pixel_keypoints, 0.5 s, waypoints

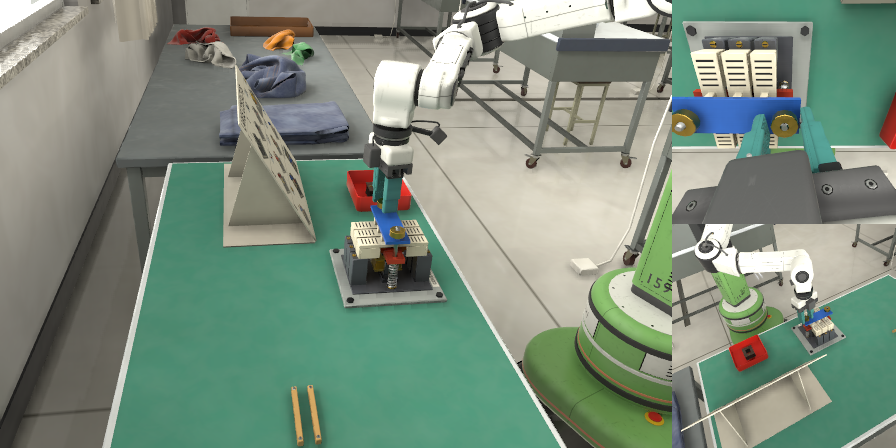R 93 -44 1107, -5 87 49, -33 -48 81, 35. Base. Camera 639, 4 -87 -49

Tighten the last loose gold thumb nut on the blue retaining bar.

R554376500562466518533461482 B501500500
